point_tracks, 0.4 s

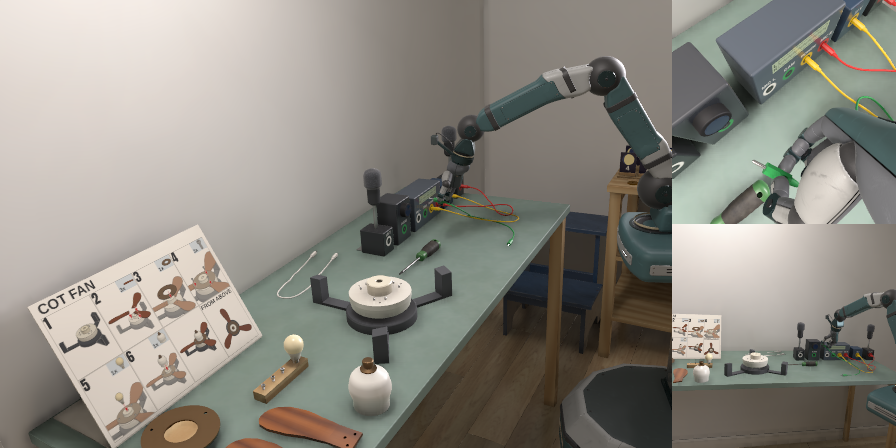R 302 -56 1753, -43 89 -16, 24 28 93, 0, tips 18 35 106, 19 55 108, 7 45 62. Base. Camera 746, -10 -93 -37
0: (454.8, 167.7, 1.772)
1: (438.1, 202.6, 1.744)
2: (438.7, 204.8, 1.763)
3: (0.018, 0.035, 0.106)
4: (0.019, 0.055, 0.108)
5: (0.007, 0.045, 0.062)
base: (0.000, 0.000, 0.000)

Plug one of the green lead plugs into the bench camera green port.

0: (444.8, 192.0, 1.797)
1: (423.4, 225.0, 1.779)
2: (425.7, 227.4, 1.795)
3: (0.020, 0.050, 0.097)
4: (0.022, 0.040, 0.098)
